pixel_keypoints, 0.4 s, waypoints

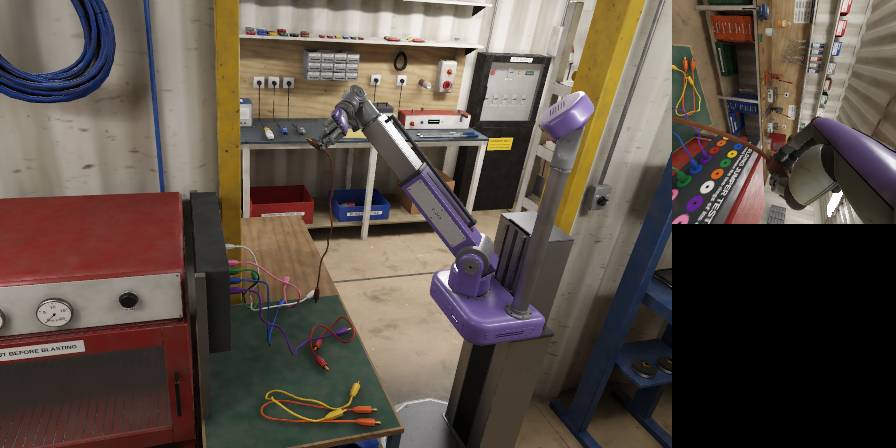R -49 -251 1567, -78 62 -9, 36 33 -87, 14, tips 15 32 121, 25 62 123, 6 61 123, -8 29 64, -17 31 57. Base. Camera 1157, 8 -89 -45

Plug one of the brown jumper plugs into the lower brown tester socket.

R513345500483379496484380504t502528486i497486496m499486493r500500499l501499501 B500500500
